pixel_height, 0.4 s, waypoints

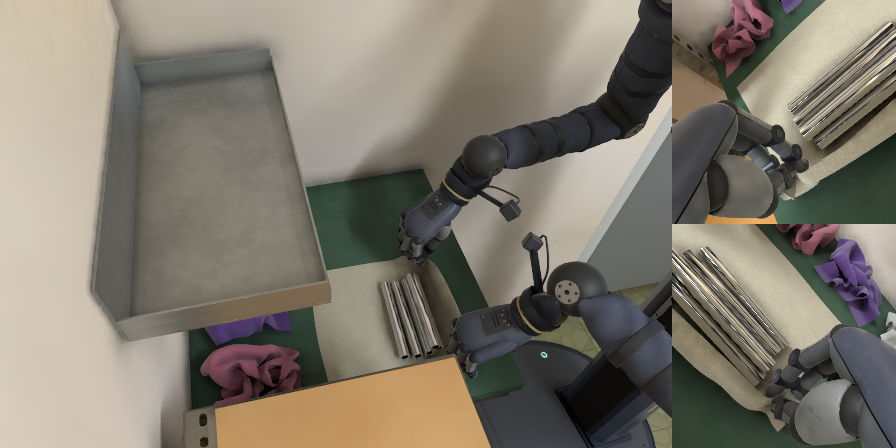R 162 774 572, 1 100 0, -89 1 -46, 0, tips 15 48 121, 23 55 125, 3 55 125, -12 52 121, -28 54 109. L 213 767 374, 1 100 0, 100 -1 8, 0, tips 17 -54 119, 29 -54 125, 5 -52 124, -12 -50 122, -28 -52 109. Camera 818, 0 76 64, 100 1 0

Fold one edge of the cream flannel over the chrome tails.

R416253052t505524487i496483493m501493497r500500500l500500500 L457350060500498500500t502484490i491517492m500505497r500500500l500500500
